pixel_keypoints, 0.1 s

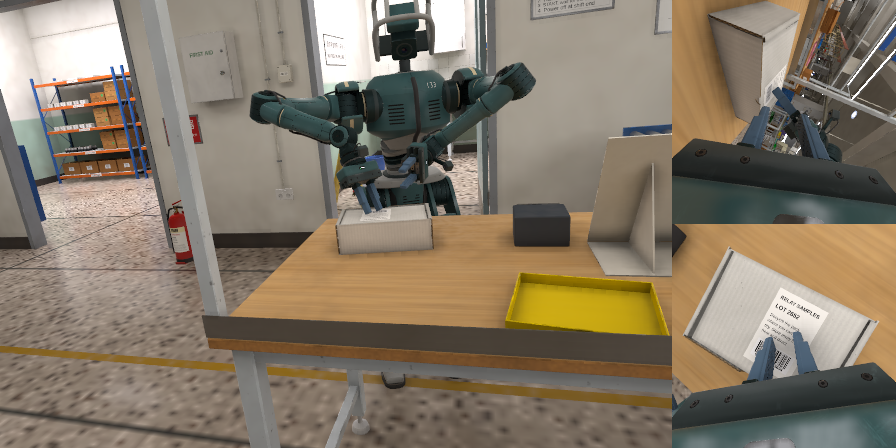R 97 -43 1231, 36 92 -14, -82 25 -51, 26. L 194 -133 1324, -52 53 -67, -15 -83 -54, 40. Base. Camera 414, -11 -95 -28

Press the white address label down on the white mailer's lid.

R519409515542466515528471516 L583402500566415500567443500 B500500500
